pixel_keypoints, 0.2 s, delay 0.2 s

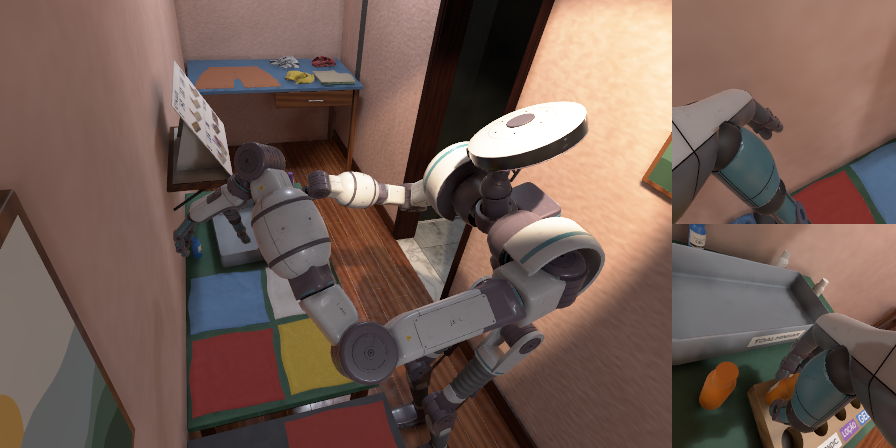R -191 -1 1666, -7 78 62, -88 -34 33, 24, tips 21 34 153, 30 78 155, 6 78 154. L -294 43 984, -7 78 62, 96 -12 26, 119, tips 22 14 152, 30 -130 154, 6 -130 154. Base. Camera 1110, 7 -78 -62

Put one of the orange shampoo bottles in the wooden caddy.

R453463500459502499448494501t500498500i500502500m500502500
